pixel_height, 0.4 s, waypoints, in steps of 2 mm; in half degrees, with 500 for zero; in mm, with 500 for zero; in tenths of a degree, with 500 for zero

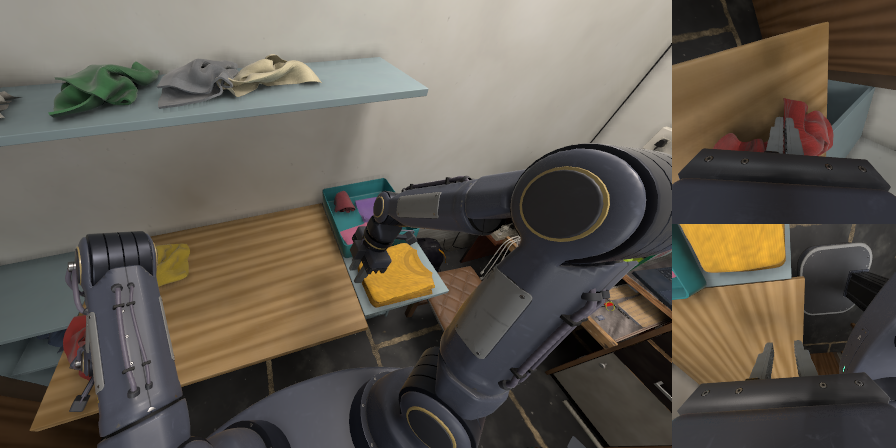R 55 561 346, -30 95 -9, 28 0 -96, 29. L -655 772 172, -64 77 6, -76 -64 8, 3. Base. Camera 1573, 0 73 68, 100 0 0

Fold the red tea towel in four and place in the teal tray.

R356272506 L096364408500500500497
